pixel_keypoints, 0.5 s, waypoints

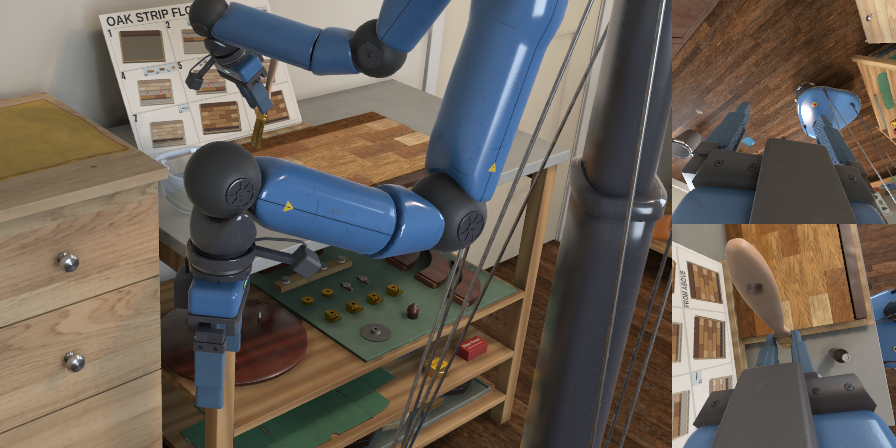R -148 -236 1871, 34 60 73, 67 39 -63, 22. L -127 155 1043, -7 89 45, 7 -45 89, 94. Base. Camera 1626, 7 -89 -45

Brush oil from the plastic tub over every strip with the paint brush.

R407299525430358520436363527 L384569500 B500500500
